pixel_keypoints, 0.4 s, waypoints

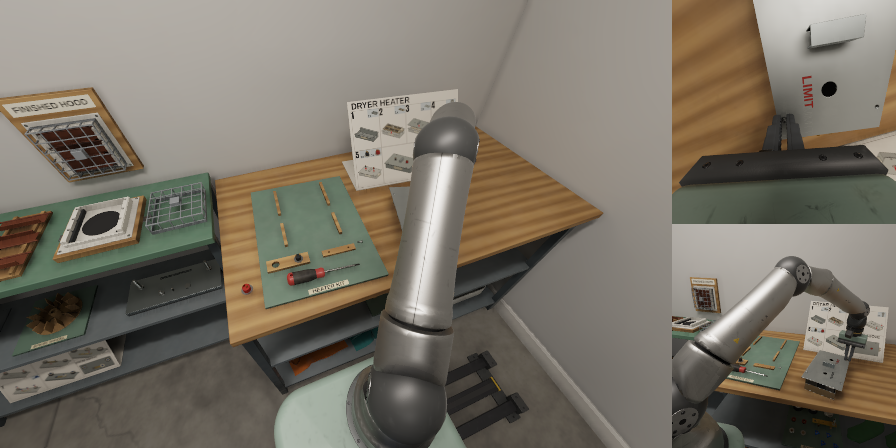R 328 -117 882, 0 67 74, -100 -1 0, 7. Camera 641, 0 -67 -74

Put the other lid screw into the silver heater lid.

R607401499602447499590447499
